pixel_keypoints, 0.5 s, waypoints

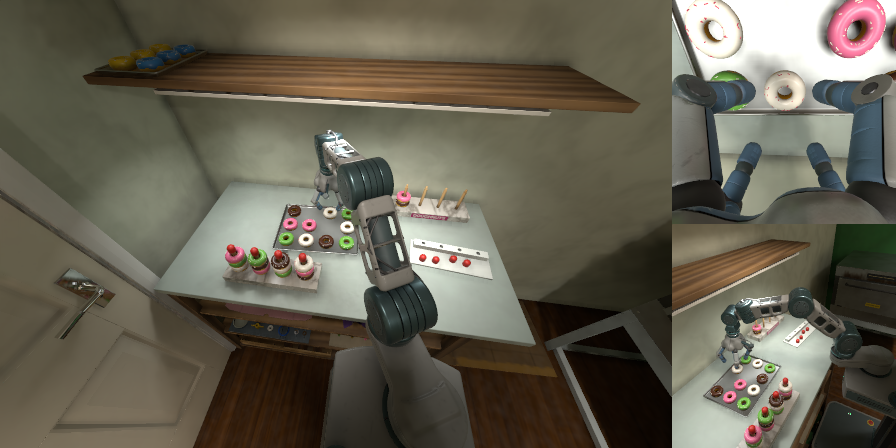R -24 -98 907, 1 55 83, -64 -63 43, 83, tips 0 -51 157, 51 0 157, 0 51 157, -51 0 157. Base. Camera 708, 0 -66 -75

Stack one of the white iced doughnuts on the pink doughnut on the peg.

R492452561499489560487472549t500511500i490500500m500491500r510500500
